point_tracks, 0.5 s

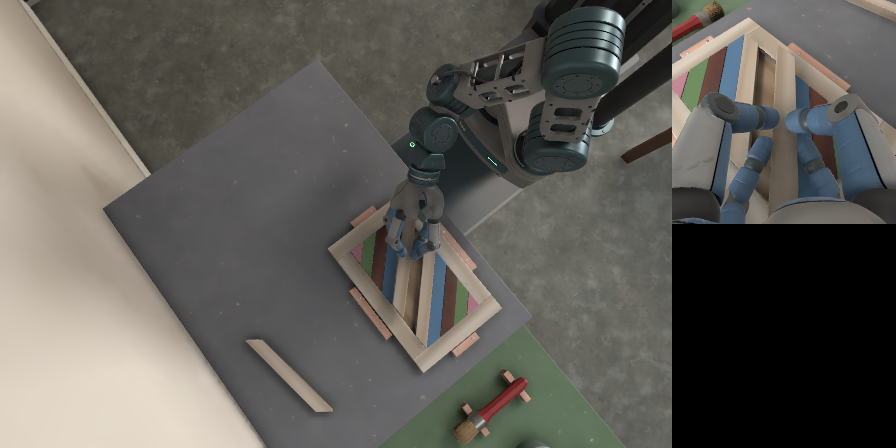R 151 53 951, -10 87 49, -65 -43 63, 29, tips 0 -19 154, 16 0 152, 0 29 156, -28 0 157. Base. Camera 1878, 0 -18 -98
0: (417.4, 197.4, 0.892)
1: (415.4, 253.8, 0.935)
2: (398.0, 243.0, 0.966)
3: (0.000, -0.019, 0.154)
4: (0.016, 0.000, 0.152)
5: (0.000, 0.029, 0.156)
6: (-0.028, 0.000, 0.157)
base: (0.000, 0.000, 0.000)

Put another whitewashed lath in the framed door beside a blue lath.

0: (417.9, 199.4, 0.901)
1: (413.4, 253.6, 0.948)
2: (401.4, 246.2, 0.970)
5: (0.000, 0.018, 0.152)
6: (-0.017, 0.000, 0.152)
